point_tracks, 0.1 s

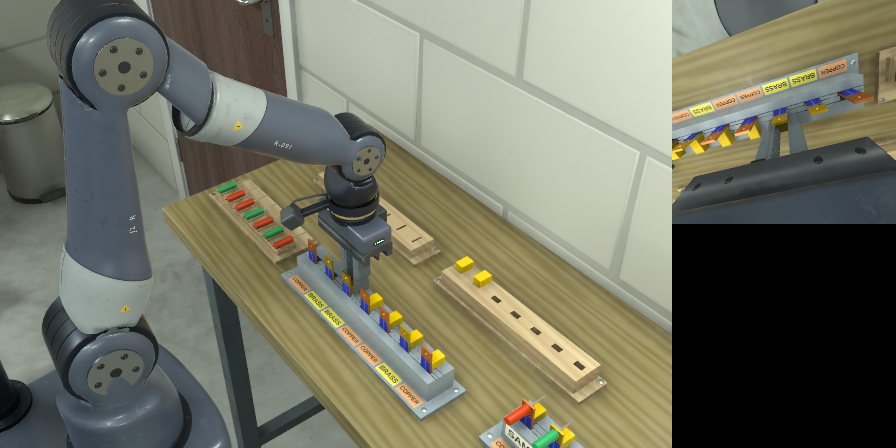R 29 78 1130, 5 78 63, -56 -50 66, 14. Base. Camera 827, -4 -78 -62
0: (352.4, 211.4, 1.055)
1: (362.2, 284.5, 1.119)
2: (348.3, 271.6, 1.142)
base: (0.000, 0.000, 0.000)

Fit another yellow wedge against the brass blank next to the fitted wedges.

0: (352.2, 218.0, 1.062)
1: (359.2, 287.5, 1.131)
2: (351.0, 279.8, 1.144)
